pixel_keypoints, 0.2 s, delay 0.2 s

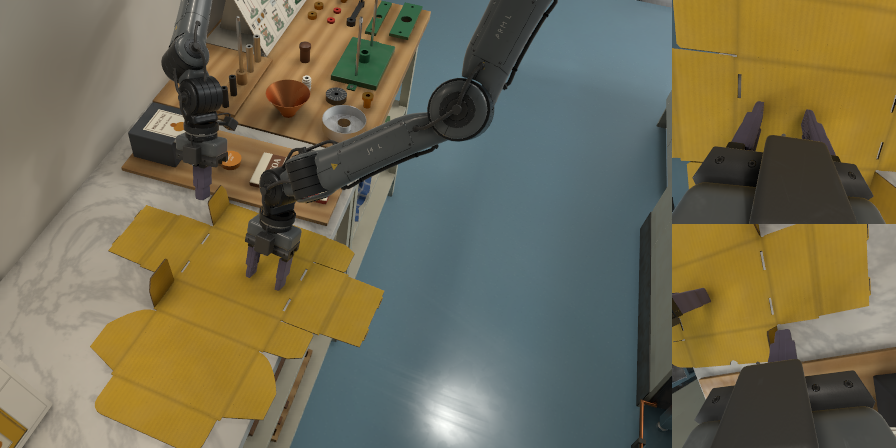R -280 -66 1366, -7 90 43, -92 -22 31, 0. L -141 104 1304, -20 84 50, -89 -37 26, 56. Base. Camera 1078, 5 -65 -75

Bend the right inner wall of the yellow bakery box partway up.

R348377498353459497342455498 L440504506415567506447589507 B500500500
